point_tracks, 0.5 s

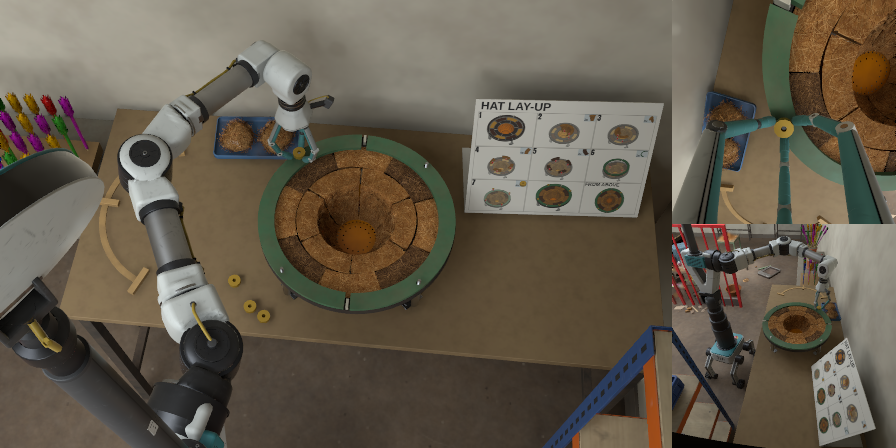R -89 -169 1920, 3 47 88, -24 86 -45, 28, tips 0 -21 199, 18 10 200, -16 10 199. Base. Camera 1748, -2 -47 -88
0: (294.0, 122.8, 1.815)
1: (300.4, 144.0, 1.931)
2: (295.1, 160.4, 1.909)
3: (0.000, -0.021, 0.199)
4: (0.018, 0.010, 0.200)
5: (-0.016, 0.010, 0.199)
base: (0.000, 0.000, 0.000)

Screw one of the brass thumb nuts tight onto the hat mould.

0: (294.0, 122.8, 1.815)
1: (300.8, 142.6, 1.933)
2: (294.6, 161.8, 1.908)
3: (0.000, -0.025, 0.199)
4: (0.022, 0.012, 0.199)
5: (-0.021, 0.012, 0.199)
